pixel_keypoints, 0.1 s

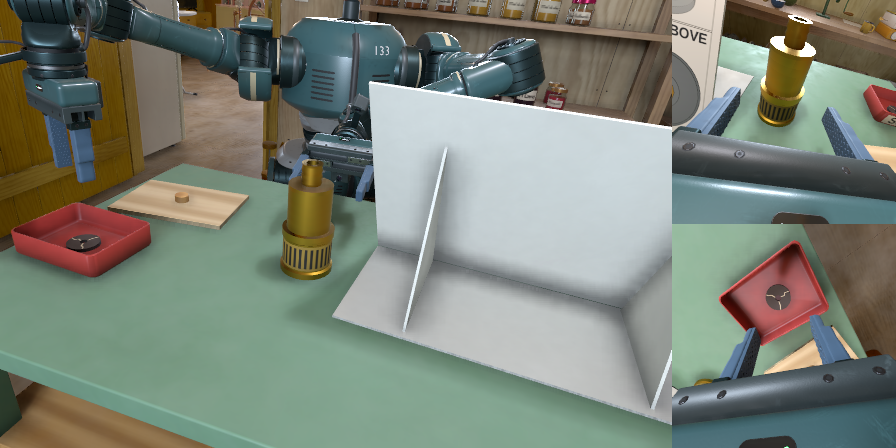R -363 -82 627, -10 89 45, -76 -36 54, 60. L -14 -59 713, -27 62 -74, -96 -18 19, 97. Base. Camera 364, 9 -89 -45

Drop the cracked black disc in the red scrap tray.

R222244490250393491224370492 L509386500
